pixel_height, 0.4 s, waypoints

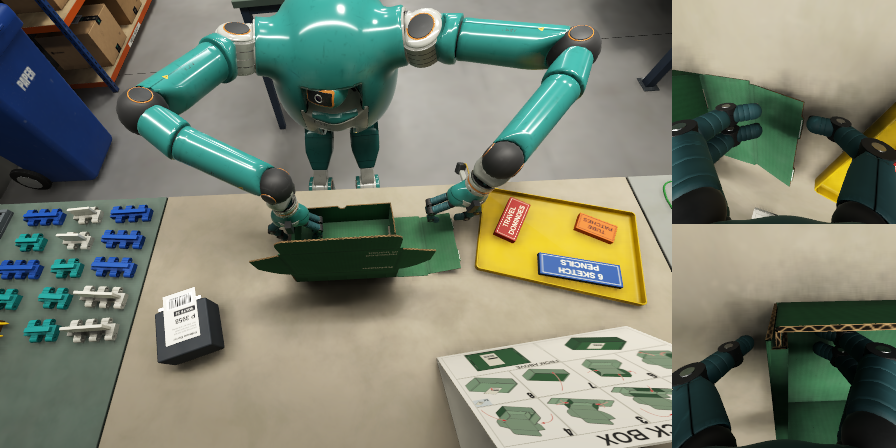R -163 772 367, 3 100 0, 100 -3 6, 64, tips 0 -42 141, 12 40 141, -12 40 141. L 215 753 391, -27 96 -2, 96 27 5, 44, tips 0 32 130, 12 -30 131, -12 -30 130. Base. Camera 785, -8 89 45, 100 9 0

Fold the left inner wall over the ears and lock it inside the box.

R299236000501500502505t500499501i500504503m500504503 L443218032500500500501t500501500i500500500m500500500 B500500500
